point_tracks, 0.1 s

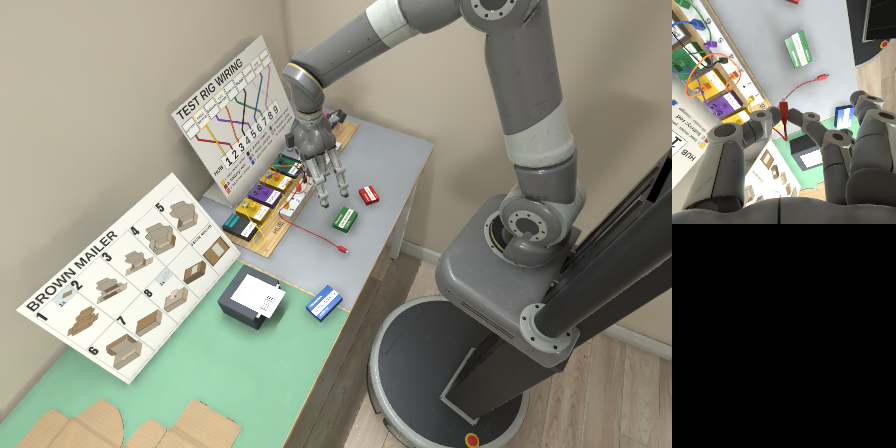R -58 -132 1018, 1 62 78, 57 64 -52, 5, tips 0 -15 175, 30 95 176, 0 13 178, -30 95 176. Base. Camera 1777, 0 -58 -82
0: (310.2, 136.1, 0.924)
1: (310.3, 169.9, 1.024)
2: (315.5, 175.4, 1.012)
3: (0.000, -0.015, 0.175)
4: (0.030, 0.095, 0.176)
5: (0.000, 0.013, 0.178)
6: (-0.030, 0.095, 0.176)
base: (0.000, 0.000, 0.000)

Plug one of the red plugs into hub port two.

0: (309.2, 135.8, 0.952)
1: (306.4, 171.0, 1.047)
2: (310.8, 175.1, 1.037)
3: (0.000, 0.006, 0.165)
5: (0.000, -0.022, 0.158)
6: (-0.030, 0.096, 0.176)
